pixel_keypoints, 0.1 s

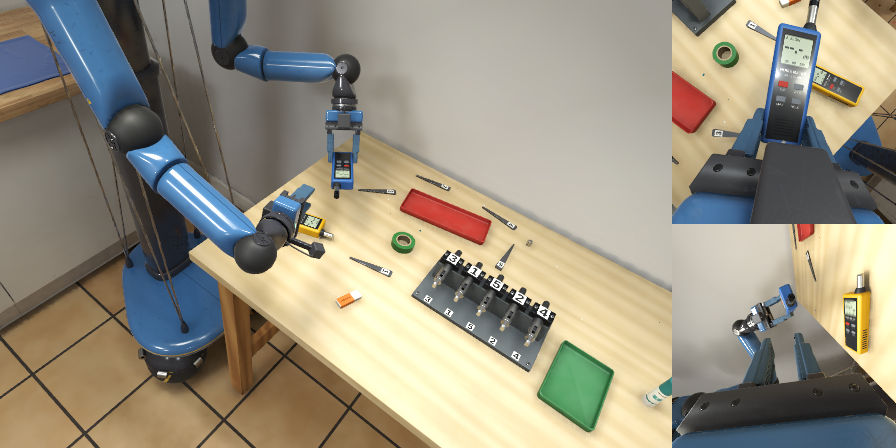R -68 -57 950, 33 -48 81, -24 79 57, 30. L 18 -175 1160, -3 97 22, -100 -3 0, 55. Base. Camera 855, 11 -69 -71

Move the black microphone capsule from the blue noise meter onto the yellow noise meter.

R446496508 L511326497497395494520397480 B500500500
